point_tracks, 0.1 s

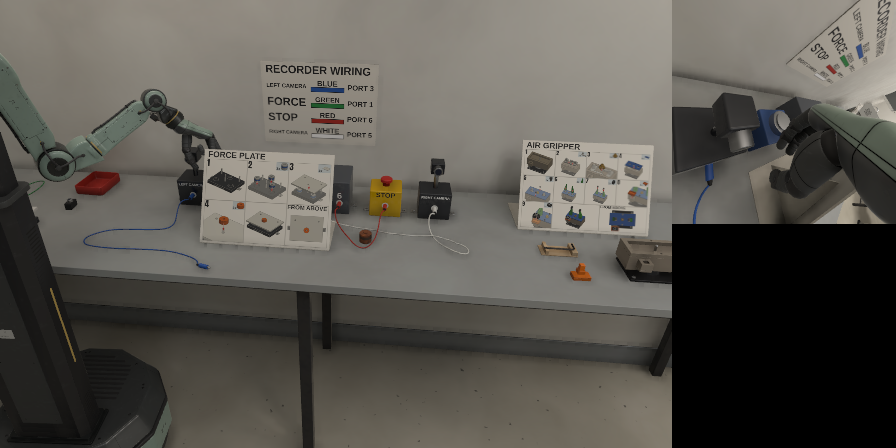R -453 -204 1767, 11 95 29, 85 -24 47, 35, tips 20 30 148, 31 84 149, 8 85 149, -13 49 78. Base. Camera 1720, 0 -86 -51
0: (195.6, 128.0, 1.732)
1: (194.3, 164.8, 1.753)
2: (210.1, 161.7, 1.780)
3: (0.020, 0.030, 0.148)
4: (0.031, 0.084, 0.149)
5: (0.008, 0.085, 0.149)
6: (-0.013, 0.049, 0.078)
base: (0.000, 0.000, 0.000)

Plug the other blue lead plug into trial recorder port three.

0: (201.6, 121.1, 1.732)
1: (202.1, 158.3, 1.745)
2: (217.5, 154.6, 1.778)
3: (0.020, 0.027, 0.149)
4: (0.031, 0.086, 0.150)
5: (0.008, 0.085, 0.150)
6: (-0.013, 0.049, 0.080)
